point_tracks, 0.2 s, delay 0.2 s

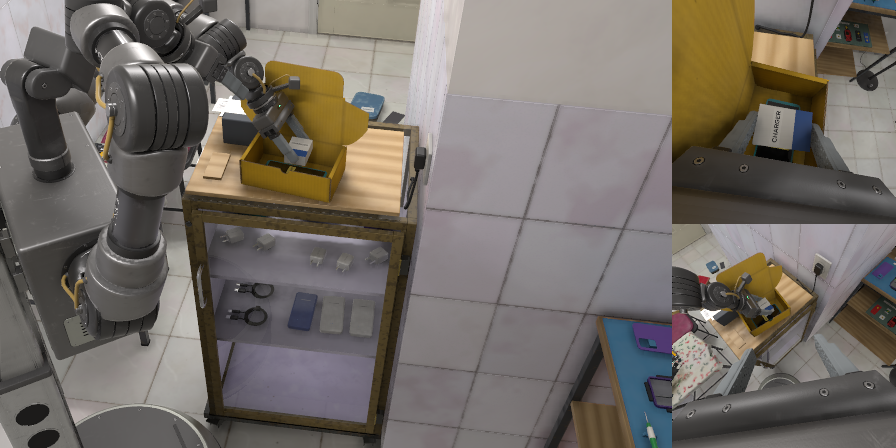R -197 -242 1155, 42 29 86, 78 37 -51, 82. L -87 -177 1538, 55 72 42, -27 63 -73, 70. Base. Camera 1970, 5 -75 -66
0: (178.5, 47.7, 1.051)
1: (201.7, 75.8, 1.180)
2: (242.2, 91.5, 1.129)
10: (266.4, 104.9, 1.488)
11: (291.0, 157.2, 1.505)
12: (303.1, 135.9, 1.571)
base: (0.000, 0.000, 0.000)

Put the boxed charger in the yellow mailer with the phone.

0: (178.1, 47.6, 1.051)
1: (201.4, 75.7, 1.180)
2: (241.9, 91.4, 1.129)
10: (268.8, 116.2, 1.507)
11: (293.6, 167.0, 1.526)
12: (304.8, 146.7, 1.588)
